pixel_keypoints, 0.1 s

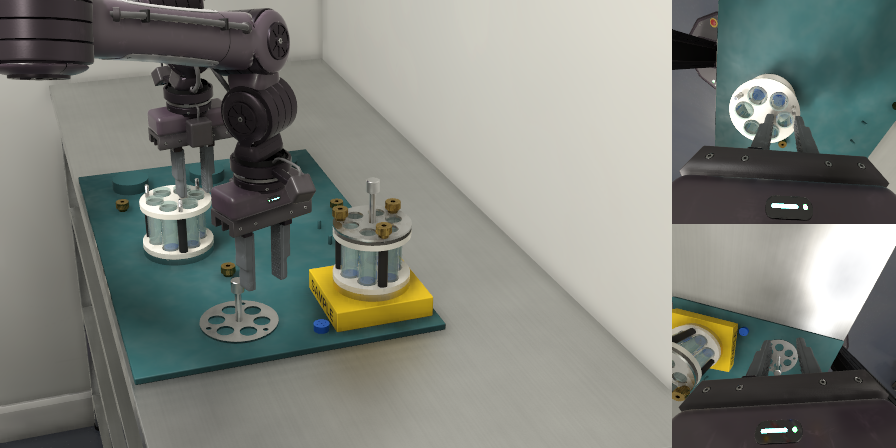R -87 59 1275, -1 90 44, -78 27 -56, 35. L -207 -56 1558, 0 90 44, 88 -21 42, 29. Base. Camera 748, 0 -90 -44

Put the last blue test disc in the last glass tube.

R425435500448564497407580503 L354317497374429497343438497 B500500500
